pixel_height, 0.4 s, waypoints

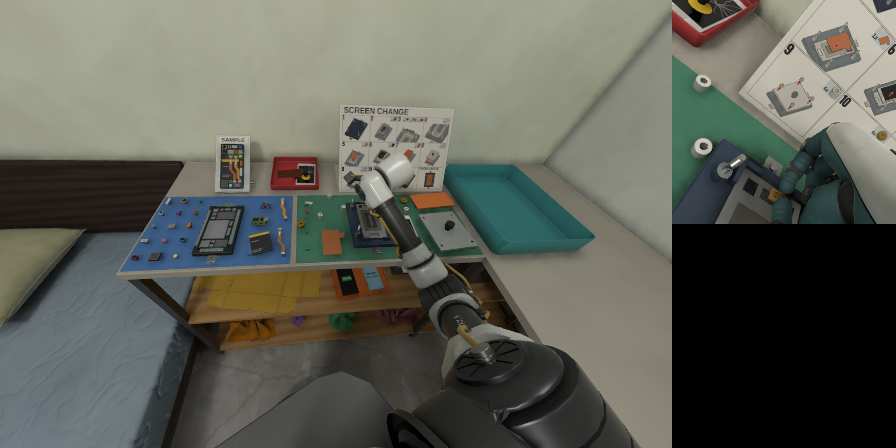R 145 490 554, 5 100 0, -8 0 100, 0, tips 18 36 106, 19 55 108, 7 44 67, -10 41 59, -22 41 53. Base. Head -32 40. Camera 522, 5 73 68, 100 -7 0

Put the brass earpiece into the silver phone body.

R367205023494509500500t500504498i501497498m500500501r500500500l501499501 E501500
